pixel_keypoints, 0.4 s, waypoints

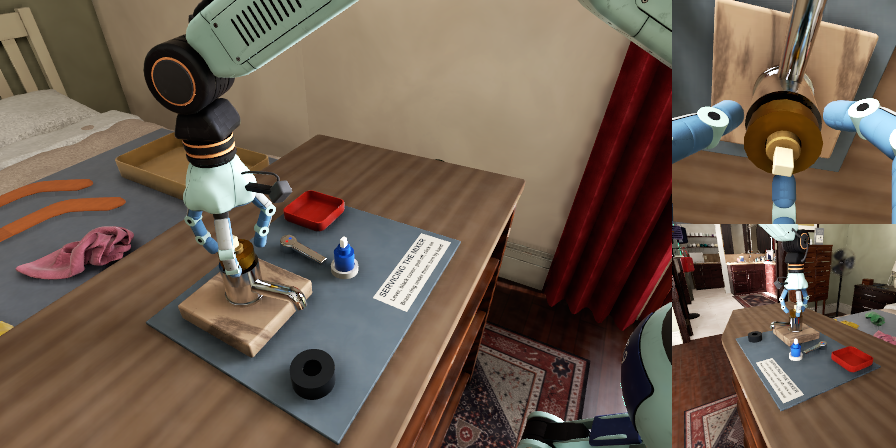R -146 38 584, 4 81 58, -77 40 -50, 60, tips 0 -38 147, 33 19 146, -33 19 146. Base. Camera 487, -4 -81 -58

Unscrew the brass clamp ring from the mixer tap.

R382430500424544450375532551t500500500i500500500m500500500 B500500500
